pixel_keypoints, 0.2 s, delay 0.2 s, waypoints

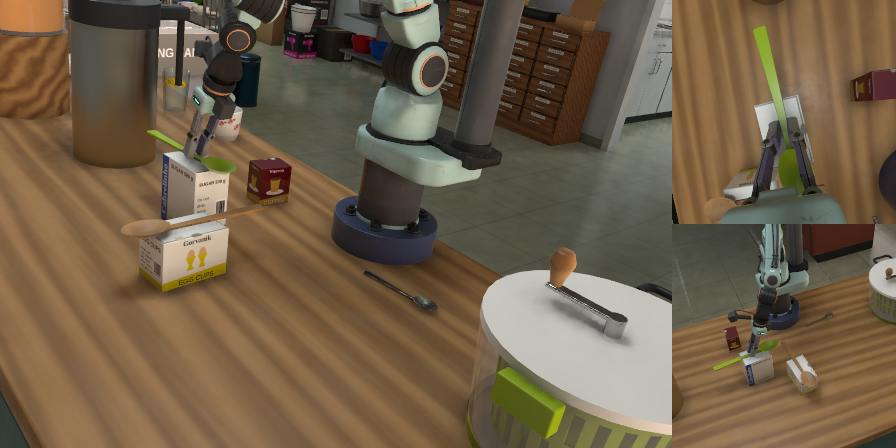R -209 -116 992, -39 69 61, 71 -20 68, 9. Camera 464, 14 -90 -41

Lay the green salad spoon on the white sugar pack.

R383286500346387492375381508
